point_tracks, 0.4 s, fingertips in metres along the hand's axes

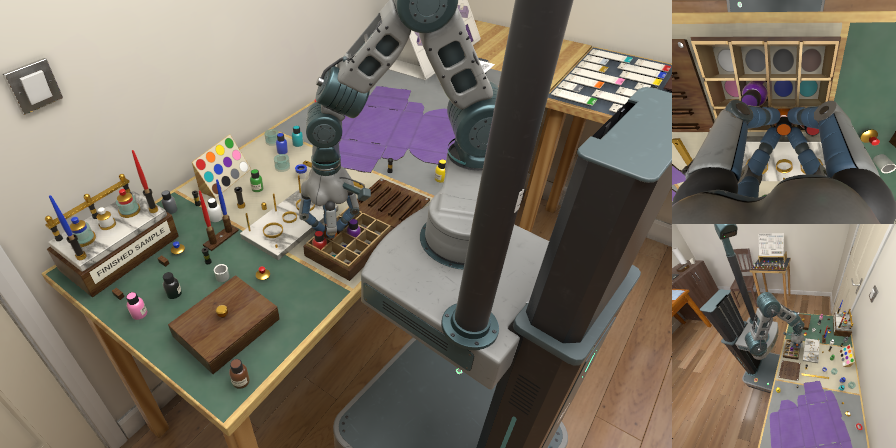R -14 3 1159, 3 75 67, -99 10 -7, 21, tips 0 -20 156, 20 0 157, 0 20 157, -20 0 157. Base. Camera 1595, -3 -74 -67
0: (326.3, 182.0, 1.079)
1: (337.7, 223.6, 1.160)
2: (319.5, 225.5, 1.157)
3 thumb: (0.000, -0.020, 0.156)
4 index: (0.020, 0.000, 0.157)
5 middle: (0.000, 0.020, 0.157)
6 ring: (-0.020, 0.000, 0.157)
base: (0.000, 0.000, 0.000)

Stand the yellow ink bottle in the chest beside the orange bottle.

0: (326.1, 179.2, 1.074)
1: (338.7, 221.1, 1.155)
2: (318.0, 223.2, 1.152)
3 thumb: (0.000, -0.023, 0.157)
4 index: (0.023, 0.000, 0.157)
5 middle: (0.000, 0.023, 0.157)
6 ring: (-0.023, 0.000, 0.157)
